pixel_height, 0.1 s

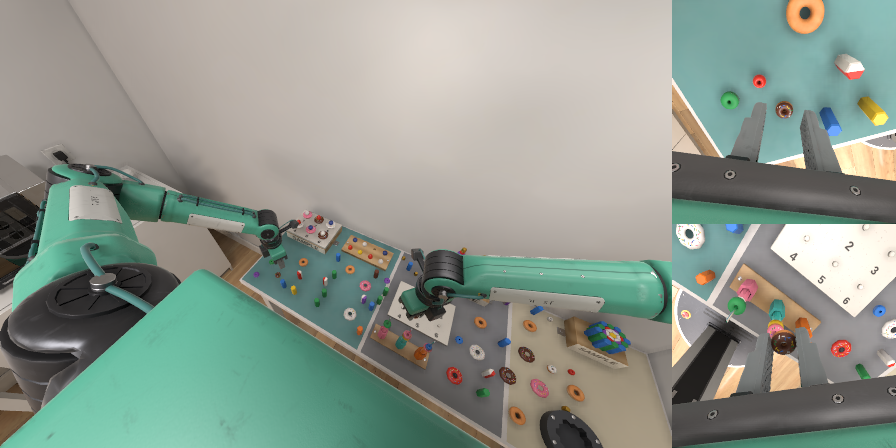R 208 591 216, 1 100 0, 95 -1 31, 22. L -209 714 451, 1 100 1, 52 0 -85, 33. Base. Camera 793, 0 75 67, 100 0 0

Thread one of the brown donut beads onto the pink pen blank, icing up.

R398316193500500501491 L278260047500497500500 B500500500
